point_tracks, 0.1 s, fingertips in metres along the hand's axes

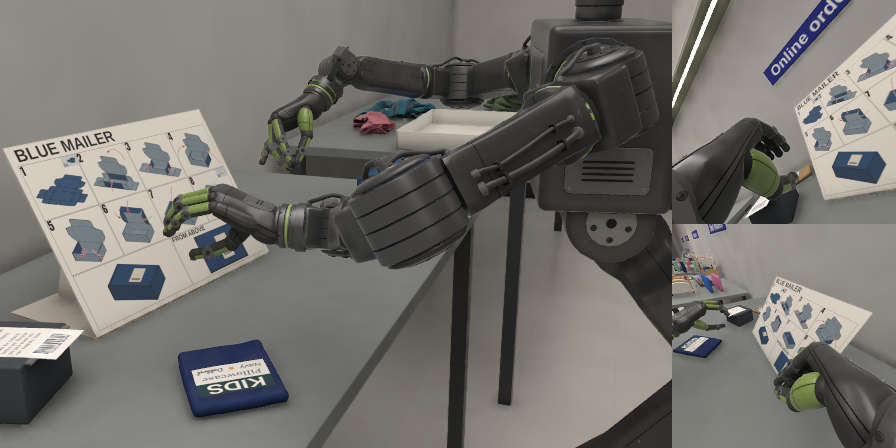R -77 -116 1315, 8 95 -31, -97 0 -23, 0, tips 15 41 123, 21 51 126, 4 49 125, -13 51 122, -28 96 106. L -206 20 1014, -82 52 26, 57 80 18, 31, tips 15 -24 124, 21 -70 125, 4 -70 126, -12 -71 122, -27 -73 109. Base. Camera 466, -1 -95 -30
0: (288.2, 98.5, 1.352)
1: (297.5, 158.6, 1.317)
2: (286.5, 158.4, 1.313)
3 thumb: (0.015, 0.041, 0.123)
4 index: (0.021, 0.051, 0.126)
5 middle: (0.004, 0.049, 0.125)
6 ring: (-0.013, 0.051, 0.122)
7 little: (-0.028, 0.096, 0.106)
10: (254.7, 192.0, 0.983)
11: (197.5, 252.4, 1.019)
12: (175.1, 222.7, 1.010)
13 thumb: (0.015, -0.024, 0.124)
14 index: (0.021, -0.070, 0.125)
15 middle: (0.004, -0.070, 0.126)
16 ring: (-0.012, -0.071, 0.122)
17 little: (-0.027, -0.073, 0.109)
base: (0.000, 0.000, 0.000)

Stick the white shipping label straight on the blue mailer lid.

0: (288.4, 98.5, 1.352)
1: (297.7, 158.6, 1.317)
2: (286.6, 158.4, 1.313)
3 thumb: (0.015, 0.044, 0.123)
4 index: (0.021, 0.049, 0.125)
7 little: (-0.028, 0.088, 0.109)
10: (254.9, 191.9, 0.983)
11: (197.5, 252.2, 1.019)
12: (175.4, 222.7, 1.010)
17 little: (-0.027, -0.072, 0.109)
base: (0.018, 0.048, 0.020)
